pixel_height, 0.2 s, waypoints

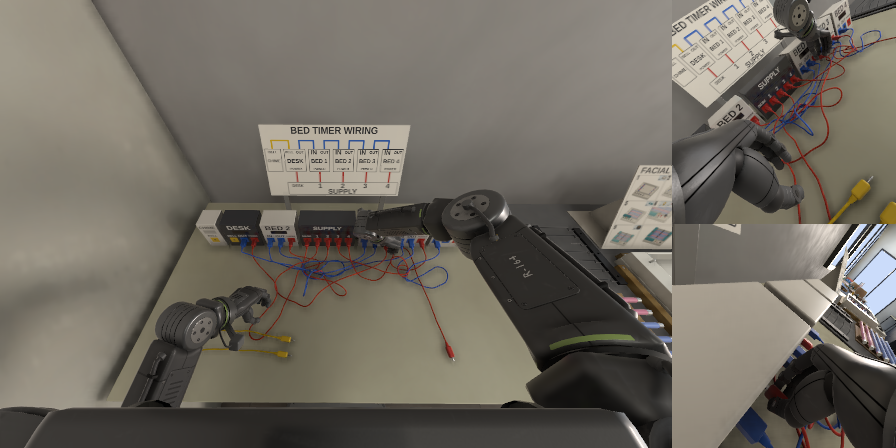R 176 657 446, -3 99 14, 99 0 15, 8, tips 15 30 104, 19 52 106, 3 50 106, -11 44 102, -23 47 92. L -190 584 192, 13 99 -4, -34 0 -94, 28, tips 13 -19 104, 17 -60 105, 3 -59 105, -11 -60 102, -23 -62 91. Base. Head 0 50. Camera 704, 0 77 64, 100 0 0

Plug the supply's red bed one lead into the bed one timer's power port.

R385243047500499500492t501527487i498484494m500492496r501497499l500500500 L260311120500500500499t500500500i500500500m500500499 B500500500 E500500
